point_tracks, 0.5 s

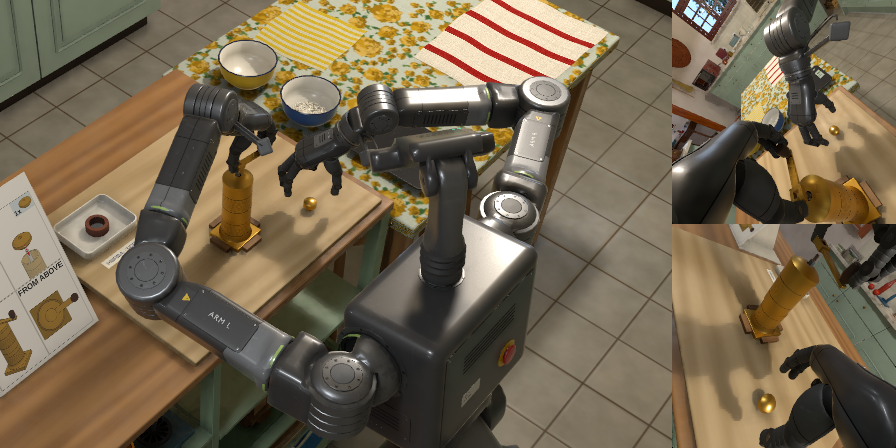R -47 -68 2143, -10 68 73, -99 -4 -10, 73, tips 15 2 125, 24 91 126, 6 91 126, -10 40 66, -22 39 59. L -156 -126 1989, -17 57 80, -61 58 -54, 68, tips 17 -6 125, 24 -94 125, 6 -85 125, -10 -43 56, -22 -42 51. Base. Camera 1571, 9 -69 -72
0: (315.8, 141.8, 2.056)
1: (334.8, 188.8, 2.148)
2: (286.1, 186.7, 2.139)
3: (0.015, 0.002, 0.125)
4: (0.024, 0.091, 0.126)
5: (0.006, 0.091, 0.126)
6: (-0.010, 0.040, 0.066)
7: (-0.022, 0.039, 0.059)
10: (254.4, 108.1, 1.893)
11: (230.8, 166.1, 1.966)
12: (263.0, 138.9, 2.013)
13: (0.017, -0.006, 0.125)
14: (0.024, -0.094, 0.125)
15: (0.006, -0.085, 0.125)
16: (-0.010, -0.043, 0.056)
17: (-0.022, -0.042, 0.051)
base: (0.000, 0.000, 0.000)

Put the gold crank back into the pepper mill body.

0: (315.8, 141.8, 2.056)
1: (334.7, 188.8, 2.148)
2: (286.2, 186.7, 2.139)
7: (-0.021, 0.039, 0.059)
10: (253.2, 109.6, 1.896)
11: (233.2, 165.0, 1.974)
12: (259.9, 141.9, 2.013)
13: (0.017, -0.022, 0.124)
14: (0.021, -0.082, 0.126)
15: (0.008, -0.082, 0.125)
16: (-0.011, -0.043, 0.056)
17: (-0.021, -0.041, 0.051)
